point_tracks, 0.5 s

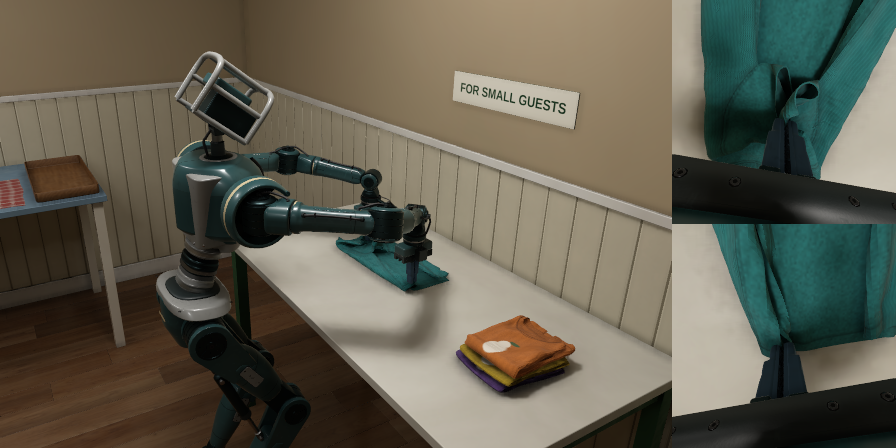R 231 166 1788, 0 92 38, 83 -21 51, 3. L 116 44 2037, -1 92 38, -83 21 -51, 2. Base. Camera 874, 0 -92 -38
0: (412.9, 241.6, 1.742)
1: (407.9, 278.4, 1.783)
2: (413.6, 276.5, 1.794)
10: (369.6, 203.4, 1.991)
11: (365.9, 236.5, 2.031)
12: (371.1, 235.1, 2.043)
base: (0.000, 0.000, 0.000)

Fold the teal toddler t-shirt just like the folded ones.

0: (413.8, 242.5, 1.746)
1: (408.5, 279.4, 1.786)
2: (414.8, 277.2, 1.798)
10: (371.0, 207.7, 2.001)
11: (367.8, 240.4, 2.042)
12: (372.4, 239.2, 2.052)
